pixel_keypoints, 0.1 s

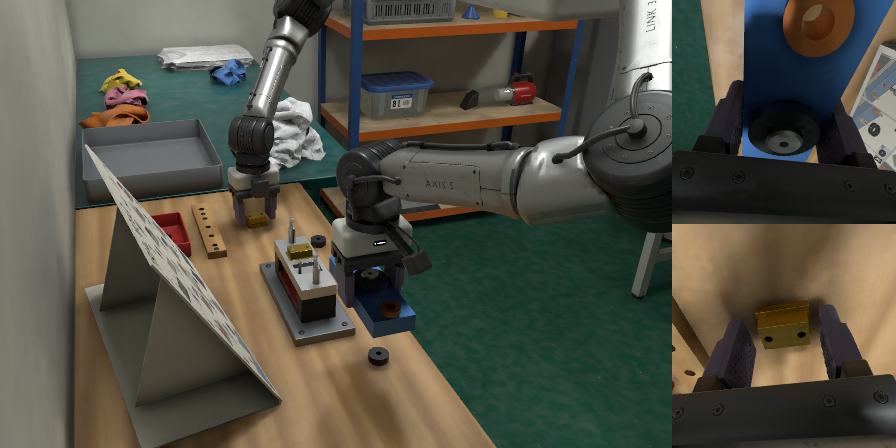R -170 -22 1359, -2 89 46, 89 -19 40, 56. L 46 89 885, -2 89 46, -94 14 -30, 58. Base. Camera 633, 2 -89 -46

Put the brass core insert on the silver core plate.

R417406501402490501436480501 L536476498510599501554587496
